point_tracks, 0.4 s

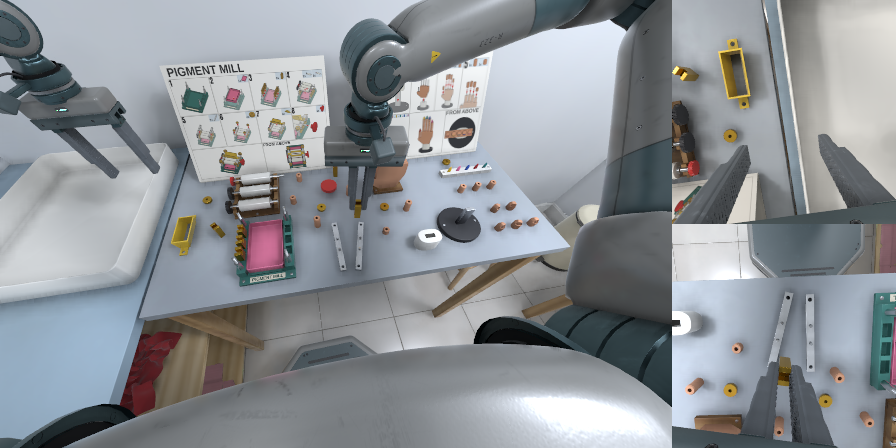R 48 -46 483, 1 57 82, -100 -1 2, 14. L -473 -128 521, 0 57 82, -99 14 -9, 80. Camera 500, 0 -57 -82
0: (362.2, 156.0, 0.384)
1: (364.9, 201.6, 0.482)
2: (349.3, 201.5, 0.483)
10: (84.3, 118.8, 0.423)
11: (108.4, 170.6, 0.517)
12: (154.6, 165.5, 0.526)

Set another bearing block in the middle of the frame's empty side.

0: (286.4, 178.0, 0.394)
1: (300.7, 217.8, 0.493)
2: (291.6, 218.9, 0.491)
10: (84.1, 119.0, 0.423)
11: (108.4, 170.8, 0.517)
12: (154.5, 165.6, 0.526)
